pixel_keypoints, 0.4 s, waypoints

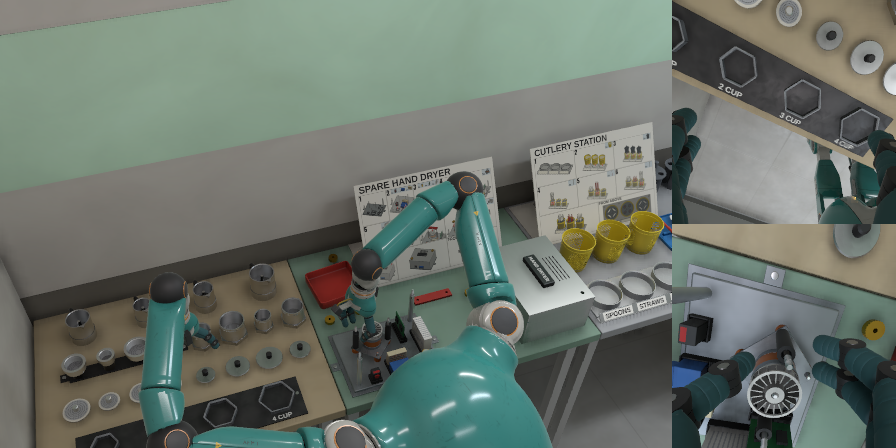R 52 262 1753, -8 72 69, -59 -59 55, 44, tips 0 -31 146, 12 30 147, -12 30 147. L -328 303 1539, 1 74 68, 74 -46 49, 126, tips 0 75 145, 12 -74 147, -12 -74 147. Base. Camera 2346, -1 -74 -68

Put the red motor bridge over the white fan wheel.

R525608500533677492506632508t500471503i500529502m500529503 B500500500
